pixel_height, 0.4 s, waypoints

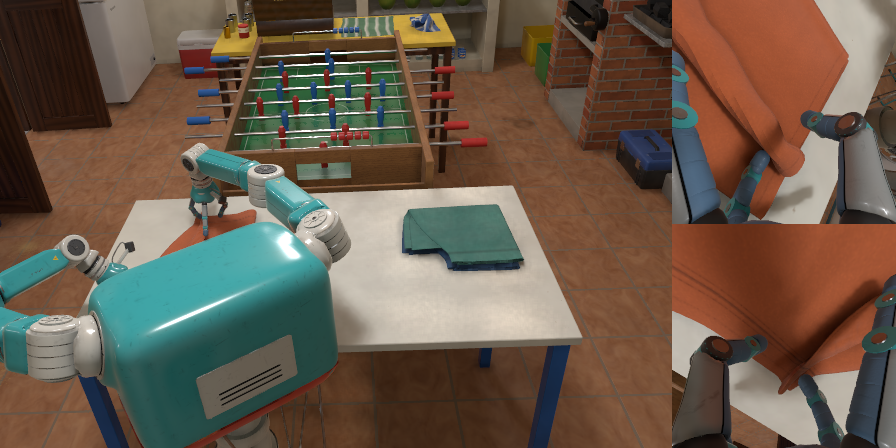R -435 1014 1576, -1 99 15, -100 -1 -4, 46, tips 0 -29 123, 96 0 109, 0 30 123, -95 0 110. L -532 1007 1186, 67 74 2, 74 -67 2, 45, tips 0 29 123, 96 0 109, 0 -29 123, -96 0 109. Base. Camera 1055, -3 56 83, 100 5 0

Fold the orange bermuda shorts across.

R202212051506500504499t500500500i500500499m500500500r499500499 L135295058500500500501t500500500i500500500m500500500r500500500 B500500500
